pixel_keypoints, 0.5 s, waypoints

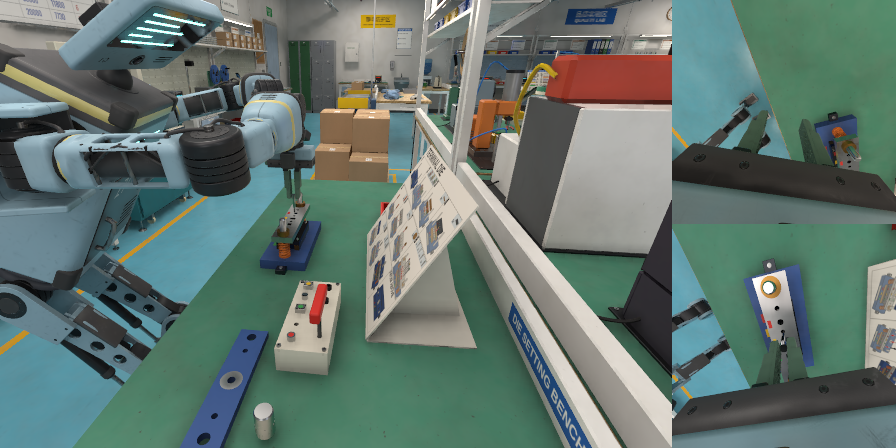R -109 -79 900, 1 91 42, 99 4 -11, 11. L -196 -196 1103, 0 91 41, 80 25 -55, 45. Base. Camera 449, 0 -91 -42

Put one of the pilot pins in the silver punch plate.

R453389503452456502460457503 L435348499444409502432404497 B500501500
